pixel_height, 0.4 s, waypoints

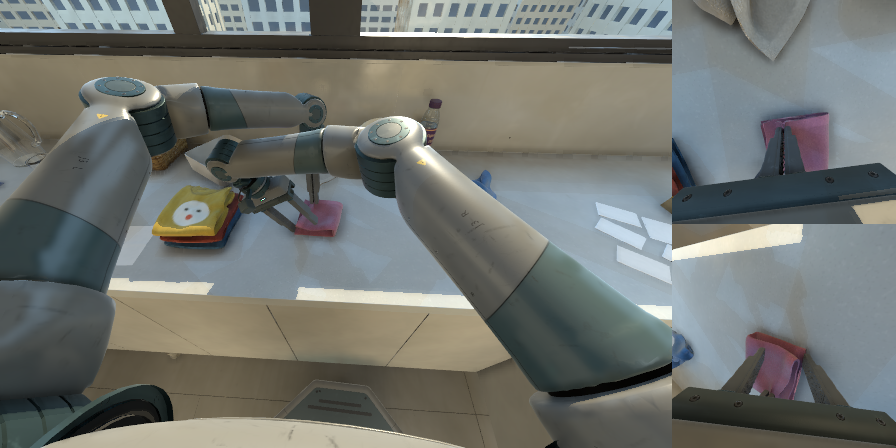R -97 485 443, 51 86 9, -86 50 8, 69. L -69 477 540, -1 99 -14, 100 -1 -8, 3. Base. Head 6 48. Camera 520, 0 74 67, 100 0 0

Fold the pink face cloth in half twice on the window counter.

R302222034 L311198044500500500501 B500500500
